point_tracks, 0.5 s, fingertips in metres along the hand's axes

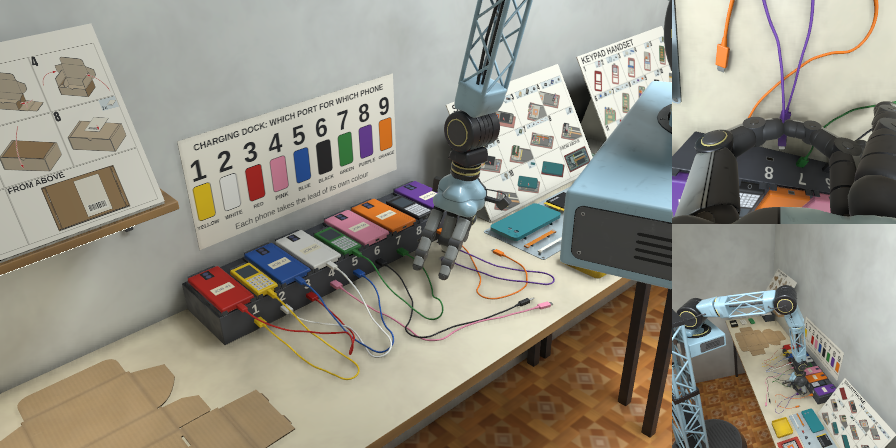R 257 51 1487, -4 86 50, -54 40 -74, 0, tips 0 -11 159, 30 118 163, 0 8 161, -30 113 166. Base. Camera 822, -8 -87 -48
0: (460.2, 197.7, 1.427)
1: (454.8, 244.4, 1.494)
2: (450.9, 248.4, 1.480)
3 thumb: (0.000, -0.011, 0.159)
4 index: (0.030, 0.118, 0.163)
5 middle: (0.000, 0.008, 0.161)
6 ring: (-0.030, 0.113, 0.166)
base: (0.000, 0.000, 0.000)

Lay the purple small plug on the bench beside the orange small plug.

0: (481.5, 191.7, 1.443)
1: (474.8, 239.0, 1.508)
2: (468.9, 241.5, 1.496)
3 thumb: (0.000, -0.004, 0.155)
4 index: (0.030, 0.112, 0.167)
5 middle: (0.000, -0.002, 0.155)
6 ring: (-0.030, 0.112, 0.166)
